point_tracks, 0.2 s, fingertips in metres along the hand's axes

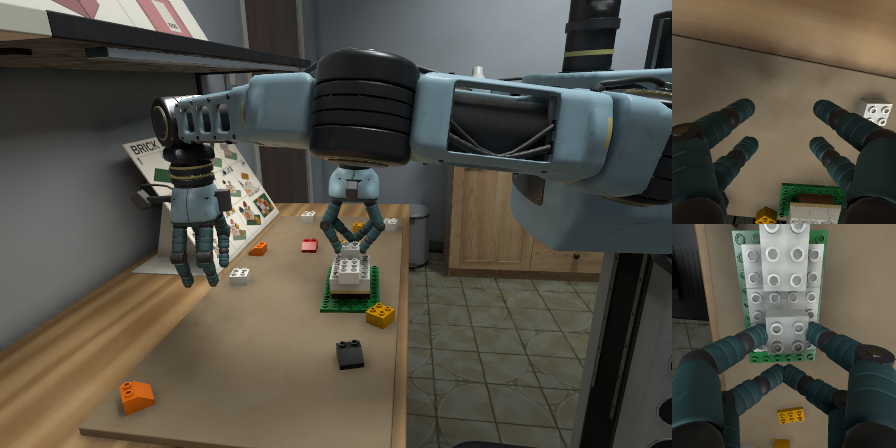R 29 32 721, -2 95 32, -100 -4 7, 24, tips 19 -17 129, 19 22 131, -19 4 124, -19 -5 125. L -199 68 637, 4 95 32, 0 -32 95, 46, tips 18 31 131, 19 -31 131, -19 -31 131, -19 31 131. Base. Camera 1157, -4 -95 -32
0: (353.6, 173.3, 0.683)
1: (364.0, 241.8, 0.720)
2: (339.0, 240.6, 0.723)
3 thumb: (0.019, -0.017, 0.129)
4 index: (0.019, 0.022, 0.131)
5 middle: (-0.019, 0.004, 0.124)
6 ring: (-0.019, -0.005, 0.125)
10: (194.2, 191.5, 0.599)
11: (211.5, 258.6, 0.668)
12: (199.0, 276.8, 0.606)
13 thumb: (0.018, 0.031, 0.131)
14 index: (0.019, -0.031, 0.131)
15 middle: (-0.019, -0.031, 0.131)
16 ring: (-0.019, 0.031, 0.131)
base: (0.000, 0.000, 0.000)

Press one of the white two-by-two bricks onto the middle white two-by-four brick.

0: (353.7, 173.7, 0.681)
1: (359.9, 242.1, 0.718)
2: (343.2, 241.4, 0.720)
3 thumb: (0.019, 0.023, 0.102)
4 index: (0.018, -0.034, 0.076)
5 middle: (-0.019, -0.032, 0.087)
6 ring: (-0.019, 0.033, 0.087)
10: (194.1, 191.6, 0.598)
11: (211.5, 258.6, 0.669)
12: (198.9, 277.0, 0.606)
15 middle: (-0.019, -0.032, 0.131)
